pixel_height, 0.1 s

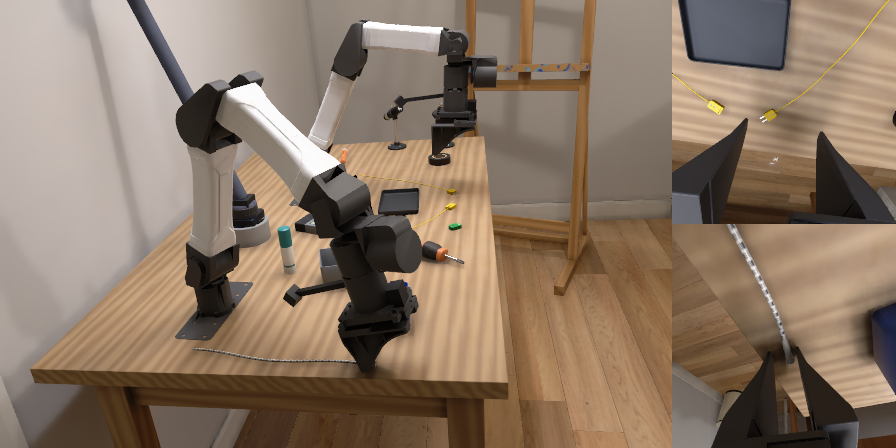R -16 537 753, 23 97 -9, 33 0 94, 26. L 199 434 1456, -6 100 -1, 24 3 97, 75. Camera 550, -4 39 92, 99 11 0

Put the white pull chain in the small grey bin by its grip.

R366358013500499499474 L435145117
